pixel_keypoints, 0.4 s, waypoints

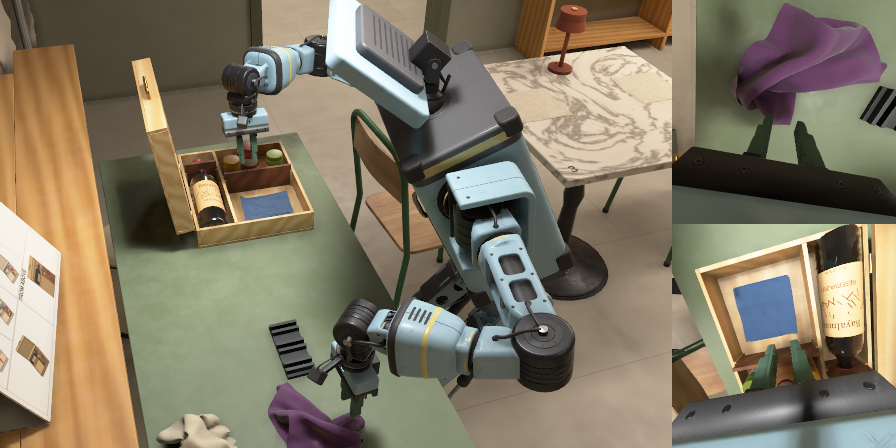R -225 -170 1883, 2 86 52, -95 17 -25, 20. L 29 338 1400, -4 78 62, -39 -59 71, 31. Base. Camera 1192, 3 -78 -62

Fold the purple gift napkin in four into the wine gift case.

R408334500 L519706499510753499520784499 B500500500
